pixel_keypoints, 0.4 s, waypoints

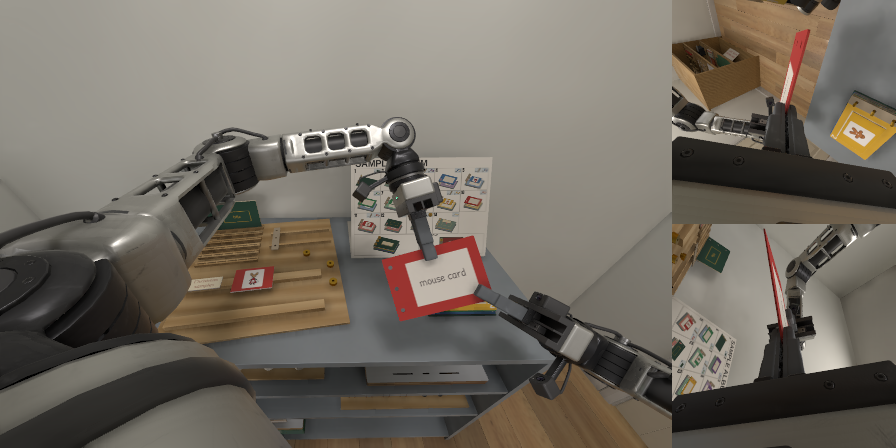R 245 114 375, -87 -48 13, -13 -4 -99, 1. L 160 50 388, 27 96 -7, 12 4 99, 1. Base. Camera 508, 0 -80 -60

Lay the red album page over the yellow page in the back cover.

R715658500642598495647602508 L571443501587539538596543458
